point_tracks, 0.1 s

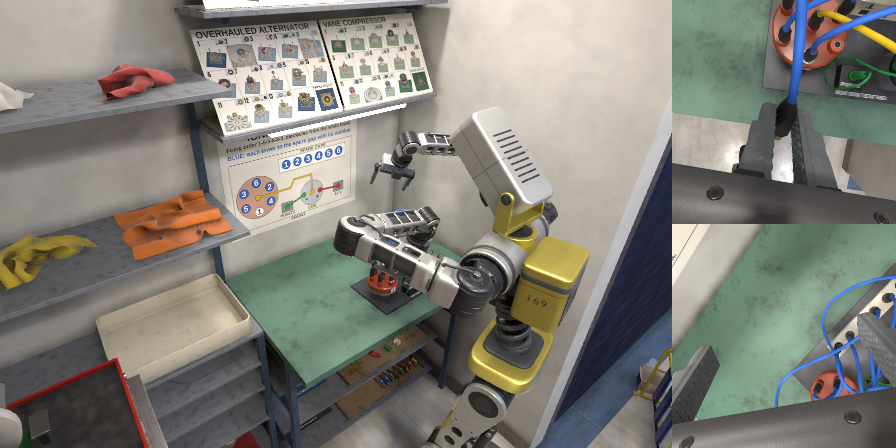R 188 -146 1514, -23 55 81, 97 18 15, 110. L 217 126 1363, -22 66 72, 84 -25 48, 14. Base. Camera 1043, -1 -86 -52
0: (398.6, 160.3, 1.417)
1: (369.8, 178.9, 1.504)
2: (404.1, 186.1, 1.523)
10: (414.8, 238.2, 1.277)
11: (405.8, 260.1, 1.372)
12: (397.7, 263.2, 1.355)
base: (0.000, 0.000, 0.000)

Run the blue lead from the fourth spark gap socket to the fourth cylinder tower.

10: (425.0, 245.5, 1.287)
11: (408.9, 262.3, 1.386)
12: (404.6, 264.4, 1.375)
